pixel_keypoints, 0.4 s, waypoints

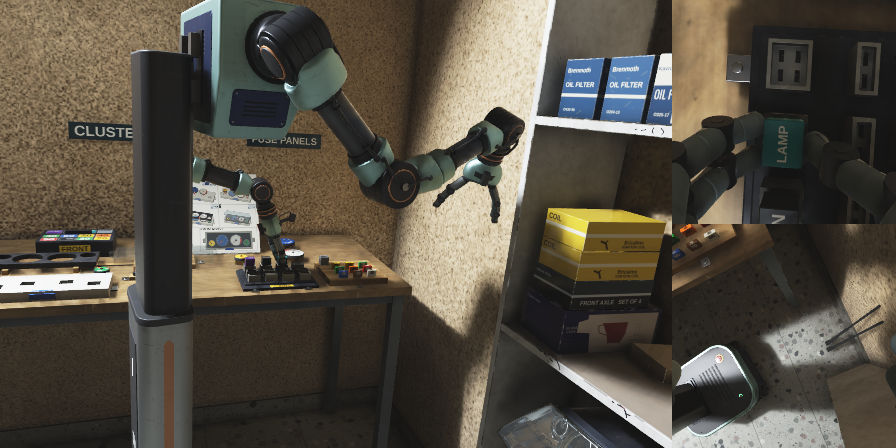R 329 -38 1267, -19 76 62, 97 22 2, 126, tips 0 -75 146, 12 74 147, -12 74 147. L -175 108 1611, 23 90 37, 32 29 -90, 21, tips 0 19 144, 12 -19 146, -12 -19 147. Base. Camera 561, 7 -97 -24

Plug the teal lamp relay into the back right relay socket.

R646417500 L436490498447545495444537501t500502500i500497500m500497500 B500500500
